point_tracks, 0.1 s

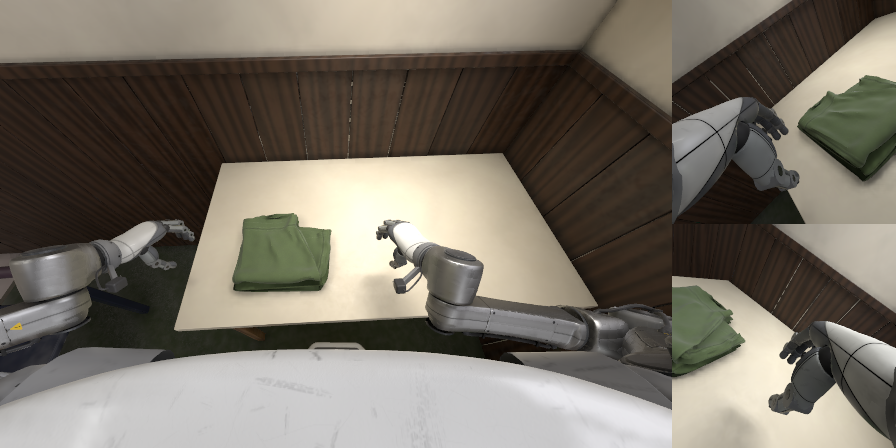R 136 68 635, -13 37 92, -24 -91 33, 60, tips 12 13 134, 25 89 135, 6 89 135, -11 90 131. L -405 69 622, 13 41 90, -26 89 -37, 61, tips 12 -13 134, 25 -89 135, 6 -89 135, -12 -90 131. Base. Camera 763, 0 -54 -84
0: (404.2, 233.4, 0.525)
1: (391.1, 263.2, 0.621)
2: (381.4, 234.5, 0.648)
3: (0.012, 0.013, 0.134)
4: (0.025, 0.089, 0.135)
5: (0.006, 0.089, 0.135)
6: (-0.011, 0.090, 0.131)
10: (138.7, 232.0, 0.514)
11: (171.0, 264.2, 0.607)
12: (186.6, 235.3, 0.637)
13: (0.012, -0.013, 0.134)
14: (0.025, -0.089, 0.135)
15: (0.006, -0.089, 0.135)
16: (-0.012, -0.090, 0.131)
base: (0.000, 0.000, 0.000)

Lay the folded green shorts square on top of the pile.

done
